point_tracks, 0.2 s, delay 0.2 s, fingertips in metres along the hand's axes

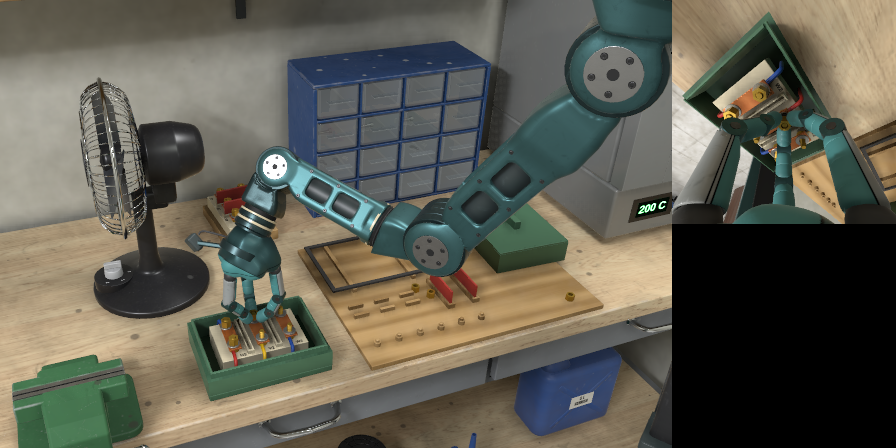R -134 142 1204, -1 85 53, 69 -37 62, 8, tips 0 -12 152, 11 6 153, -11 6 153. Base. Camera 833, 2 -85 -53
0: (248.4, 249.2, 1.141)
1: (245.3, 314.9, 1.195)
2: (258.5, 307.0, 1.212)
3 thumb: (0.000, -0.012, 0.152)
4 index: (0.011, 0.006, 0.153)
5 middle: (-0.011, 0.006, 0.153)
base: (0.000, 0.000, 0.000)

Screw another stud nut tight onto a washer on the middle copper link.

0: (249.5, 249.0, 1.139)
1: (243.2, 311.9, 1.200)
2: (262.0, 309.3, 1.206)
3 thumb: (0.000, -0.013, 0.152)
4 index: (0.012, 0.006, 0.153)
5 middle: (-0.012, 0.008, 0.153)
